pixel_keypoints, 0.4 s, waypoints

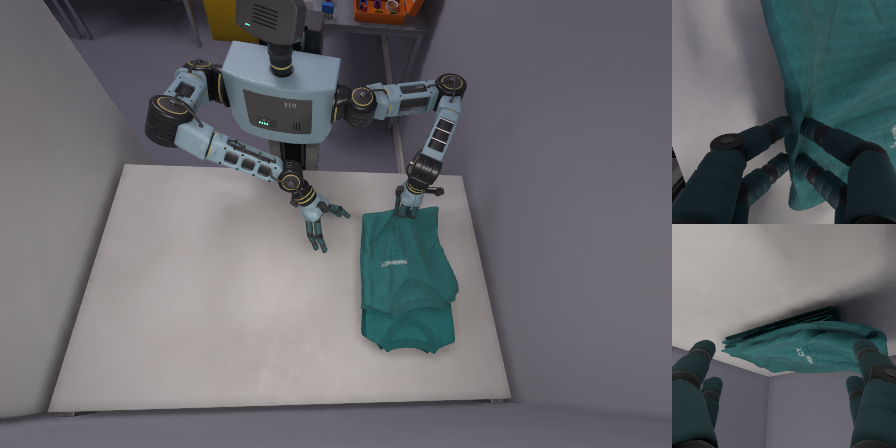R -14 20 979, 47 66 59, 52 -75 41, 112, tips 19 -66 131, 19 66 131, -19 66 131, -19 -66 131. L 217 -51 1058, -9 43 90, -2 90 -43, 2, tips 18 19 129, 19 0 130, -19 0 130, -19 16 130. Base. Camera 1056, 9 -43 -90

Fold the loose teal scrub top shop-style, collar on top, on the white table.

R474467500483534501506484500t500501500i500499500m500500500r500500500 L576446500566478502565473498t500475488i500535469m500534470r500463476 B415454500
